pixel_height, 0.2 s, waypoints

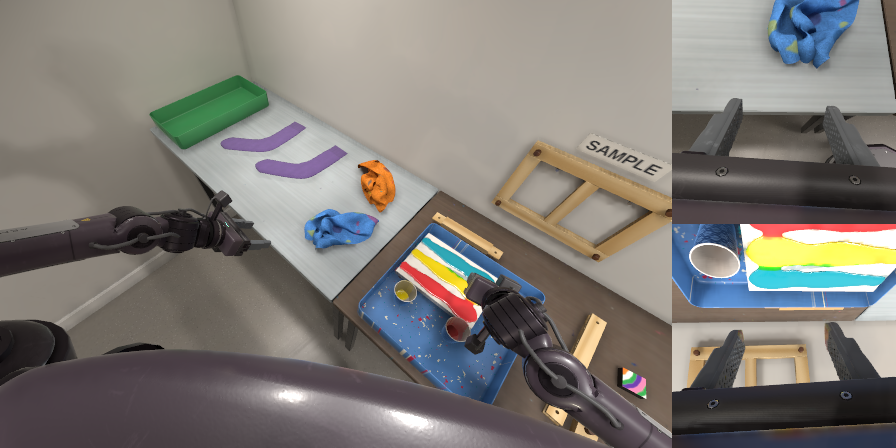R 345 573 226, 37 75 56, -83 0 55, 71. L -209 594 381, 49 75 45, 68 0 -74, 72. Base. Camera 765, 0 82 57, 100 0 0

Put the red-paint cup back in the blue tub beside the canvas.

R494281202500500500500 L256233171
